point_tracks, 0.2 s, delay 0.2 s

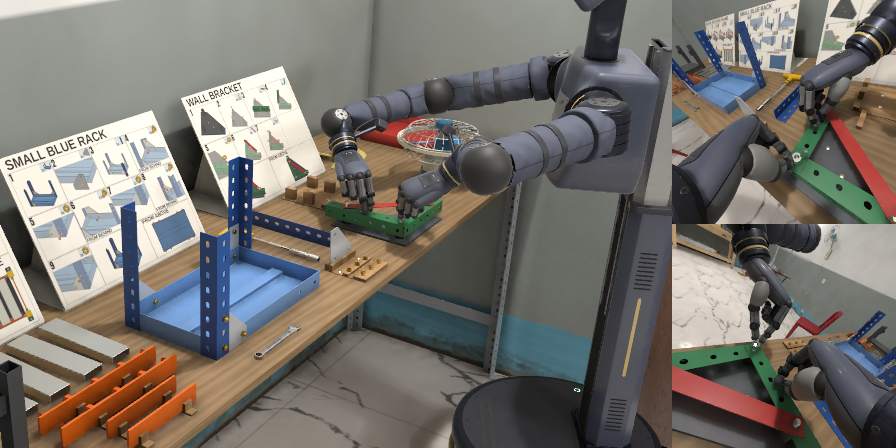R 71 -39 2081, 20 96 18, 18 14 -97, 0, tips 9 45 124, 21 47 122, 6 44 69, -10 42 61, -21 40 55. L 154 -23 2030, -25 67 70, 92 -7 39, 0, tips 15 -40 124, 16 -53 126, 6 -45 63, -10 -43 56, -22 -41 51. Base. Camera 1638, 5 -92 -39
0: (356.1, 154.8, 2.060)
1: (365.2, 205.6, 2.091)
2: (367.0, 206.7, 2.072)
3: (0.009, 0.045, 0.124)
4: (0.021, 0.047, 0.122)
5: (0.006, 0.044, 0.069)
6: (-0.010, 0.042, 0.061)
7: (-0.021, 0.040, 0.055)
10: (420.7, 174.4, 1.946)
11: (407.9, 212.4, 2.033)
12: (399.9, 213.0, 2.026)
13: (0.015, -0.040, 0.124)
14: (0.016, -0.053, 0.126)
15: (0.006, -0.045, 0.063)
16: (-0.010, -0.043, 0.056)
17: (-0.022, -0.041, 0.051)
base: (0.000, 0.000, 0.000)

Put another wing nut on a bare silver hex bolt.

0: (355.9, 156.1, 2.061)
1: (365.0, 206.8, 2.092)
2: (366.9, 208.0, 2.073)
3: (0.016, 0.075, 0.107)
4: (0.027, 0.019, 0.105)
5: (0.006, 0.044, 0.067)
6: (-0.010, 0.042, 0.059)
7: (-0.021, 0.040, 0.053)
10: (420.5, 176.0, 1.947)
11: (407.7, 213.9, 2.035)
12: (399.7, 214.5, 2.027)
13: (0.018, -0.053, 0.119)
14: (0.018, -0.040, 0.121)
17: (-0.021, -0.041, 0.052)
